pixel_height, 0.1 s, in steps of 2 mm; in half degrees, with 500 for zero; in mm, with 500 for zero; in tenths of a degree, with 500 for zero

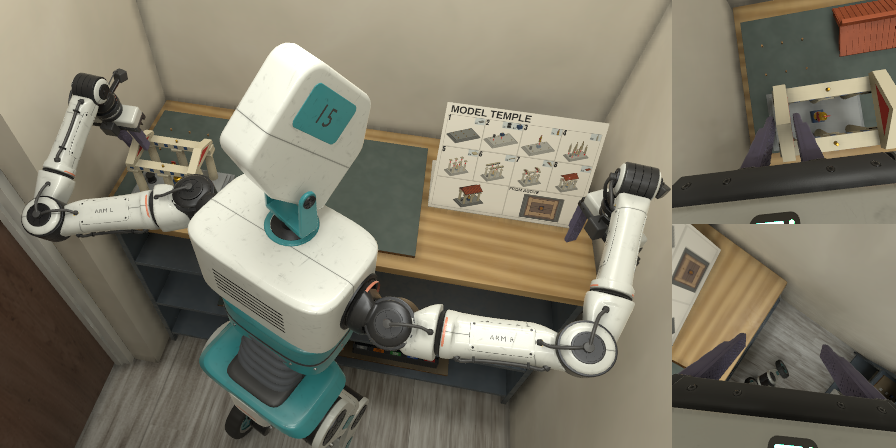R 548 911 606, 9 100 2, 26 0 -97, 128. L -513 987 1025, 7 94 32, 98 0 -19, 32. Base. Camera 2030, 1 79 61, 100 -2 0

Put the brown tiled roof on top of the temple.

R588261560 L137141524 B500500500
